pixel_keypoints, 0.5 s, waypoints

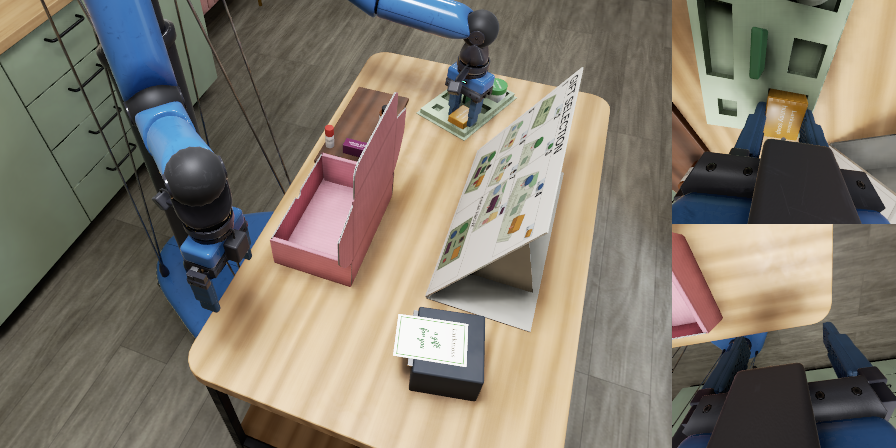R -171 83 862, 2 64 77, -37 72 -58, 94. L 300 -258 1304, 2 63 77, 71 54 -46, 43. Base. Camera 880, -2 -63 -77

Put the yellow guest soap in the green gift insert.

R376505500 L634272500639347497611325503 B500500500
